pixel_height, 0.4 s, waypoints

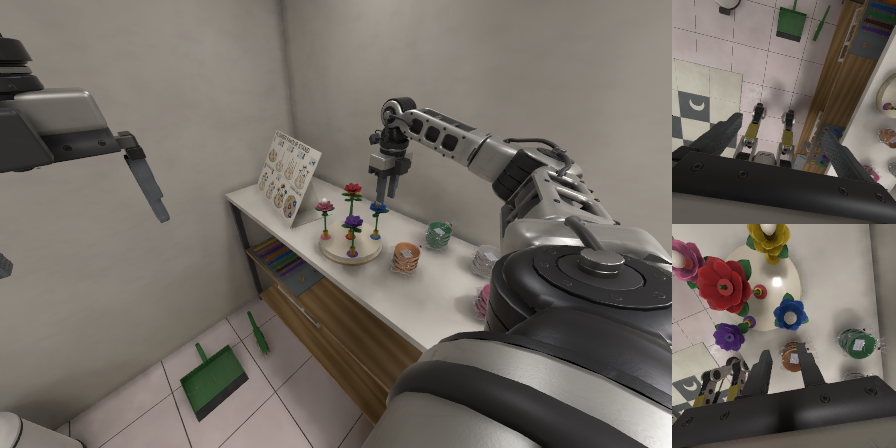R 139 292 556, -1 100 1, 79 0 61, 34. L -247 135 179, 0 100 0, 71 0 71, 110. Base. Head -45 35. Camera 505, 0 57 82, 100 0 0

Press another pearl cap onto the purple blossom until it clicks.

R385195213500500500500 L088231370 B473500500
